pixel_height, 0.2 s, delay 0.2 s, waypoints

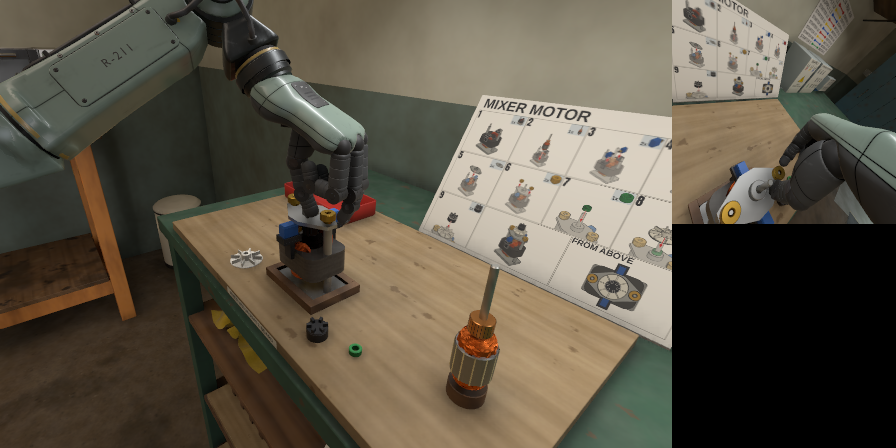R -8 191 444, 0 100 0, 92 0 -39, 13, tips 20 33 149, 21 79 150, 8 53 89, -13 48 80. Camera 350, 1 43 90, 100 -2 0

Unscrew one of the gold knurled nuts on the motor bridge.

R326208157500500500492t499505500i501493500m500500500r500500499
